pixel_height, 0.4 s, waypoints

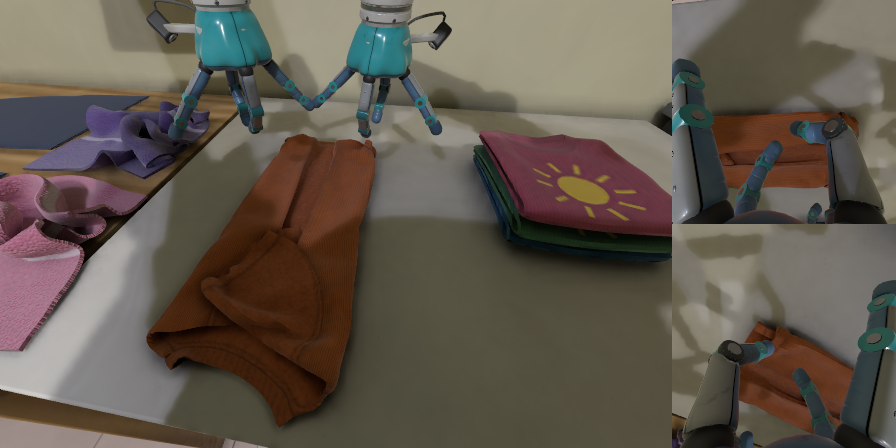R 56 173 390, -1 100 6, -42 5 -91, 32, tips 0 -23 123, 96 0 108, 0 23 123, -97 0 108. L -120 158 350, -1 100 0, -52 0 85, 16, tips 0 18 121, 94 0 110, 0 -11 118, -93 0 111. Base. Head 9 46. Camera 243, 0 72 70, 100 0 0

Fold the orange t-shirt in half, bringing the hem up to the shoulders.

R371123069496555501501t500500500i500500500m500500500r500500500 L265114080501462500516t500505503i502500498m500489505r497500497
